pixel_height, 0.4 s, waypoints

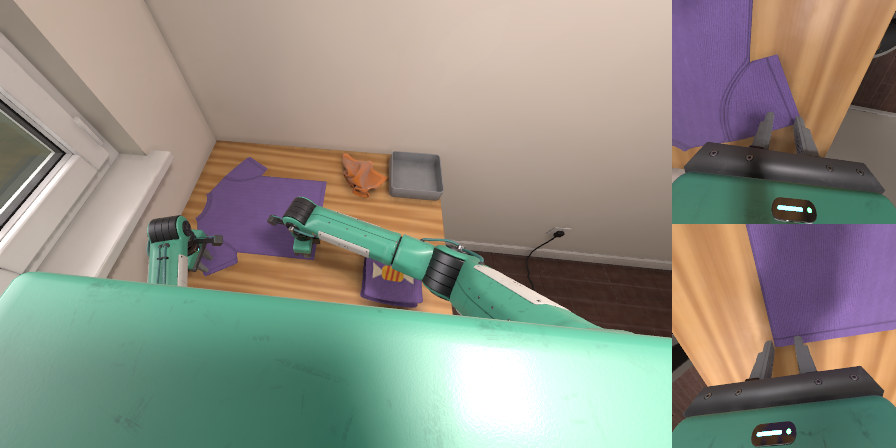R -88 772 350, 0 100 0, 10 0 99, 30. L -406 775 304, 0 100 -1, -10 -1 -100, 30. Base. Head 6 60. Camera 815, 0 87 50, 100 0 0

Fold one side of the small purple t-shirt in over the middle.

R309250018 L208265015 B500500500
